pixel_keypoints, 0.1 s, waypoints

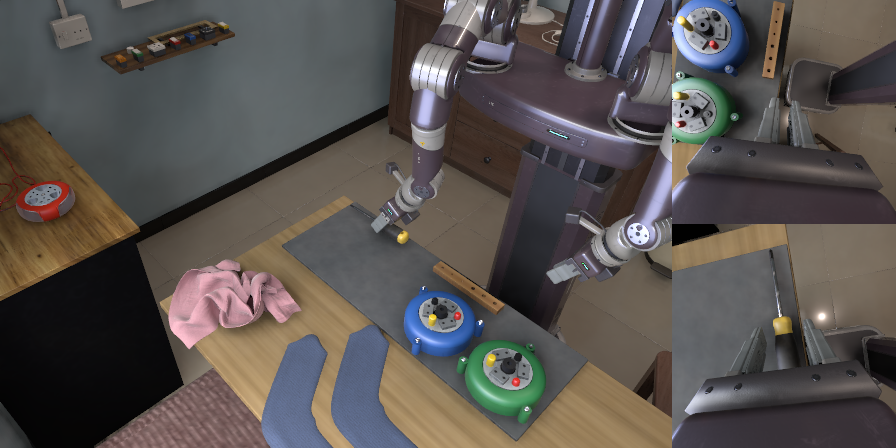R 128 -8 1414, -34 39 86, 74 -45 50, 54. L 449 98 1103, -34 40 85, 74 -44 51, 16. Base. Camera 976, 0 -75 -67

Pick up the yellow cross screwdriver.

R569467503538505503558487503 L765539500 B501500500
